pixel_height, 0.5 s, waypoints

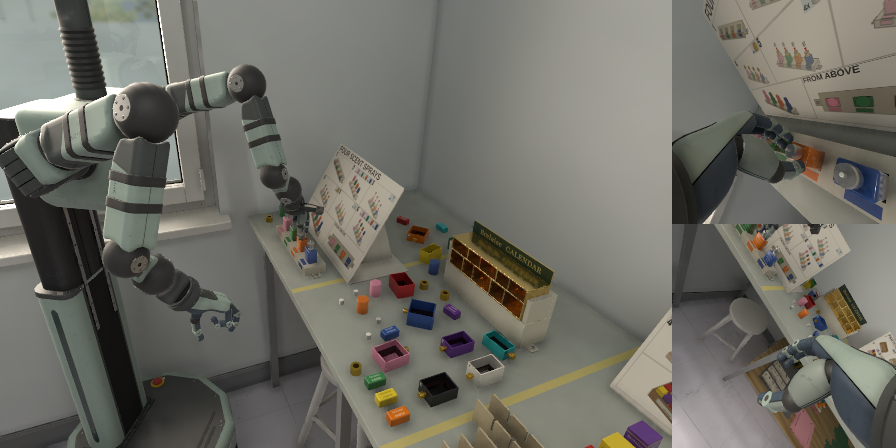R -231 608 703, 0 100 0, 82 1 57, 48, tips 13 9 105, 20 69 105, 6 70 105, -8 33 55. L -86 627 1157, 0 100 0, -15 0 -99, 27, tips 12 -19 105, 20 -59 105, 5 -59 105, -9 -34 55. Base. Camera 708, 1 46 89, 100 -2 0

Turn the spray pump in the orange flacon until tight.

R214329100500500500501t500500500i500499500m500500500r500500500 L301232081500443500499t500500500i501500500m500500500r500500500 B500500500
